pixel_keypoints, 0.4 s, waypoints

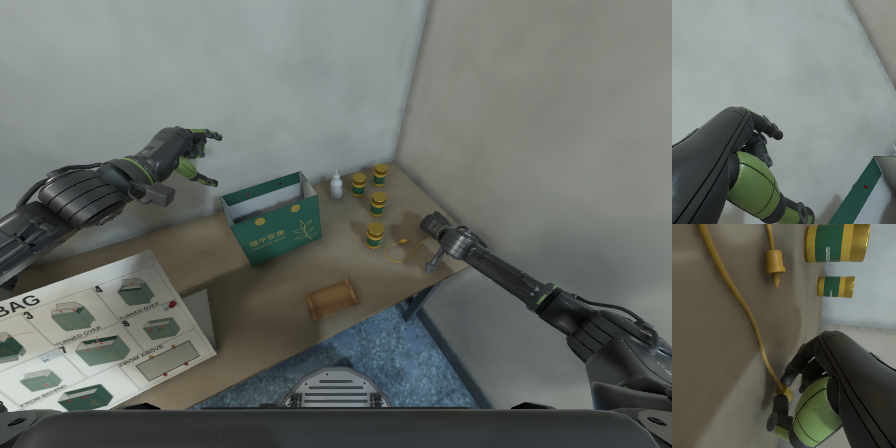R 354 24 792, 57 11 81, -62 -59 51, 4, tips 18 31 107, 19 55 108, 7 45 63, -10 41 56, -22 41 51. L -266 -141 489, 28 -2 96, -13 99 6, 58, tips 15 3 125, 15 -97 126, 6 -44 74, -10 -40 66, -21 -39 60. Base. Head 0 50. Camera 1412, 0 -64 -77

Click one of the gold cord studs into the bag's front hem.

R598479411608489426604485420t499500498i501496498m500500501r500501501l500500501 L323364506380420493385385505t500482500i500519500m500500499r500500500l500500500 B500500500 E500500
